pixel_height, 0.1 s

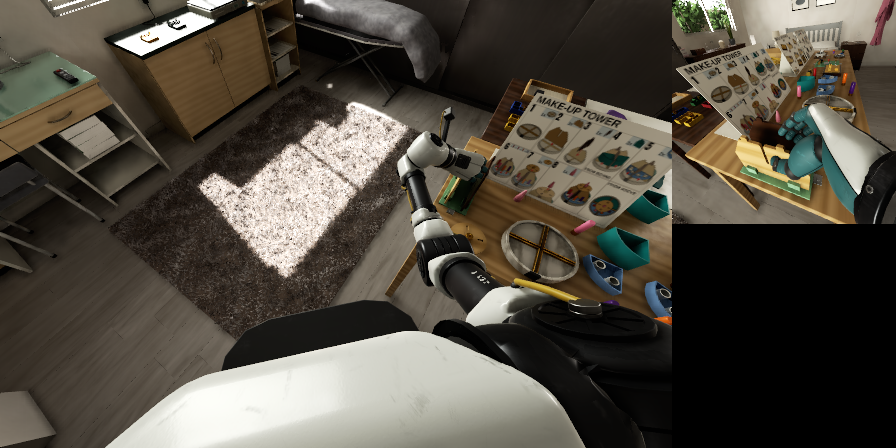R 417 553 557, 45 70 55, 84 -14 -52, 36, tips 15 22 124, 21 72 126, 4 73 125, -12 73 122, -28 75 109. Base. Head -11 59. Camera 721, 0 86 52, 100 0 0

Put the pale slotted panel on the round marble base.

R467164150500500500501t500500500i500500500m500500500r500500500l500500500 B500500500
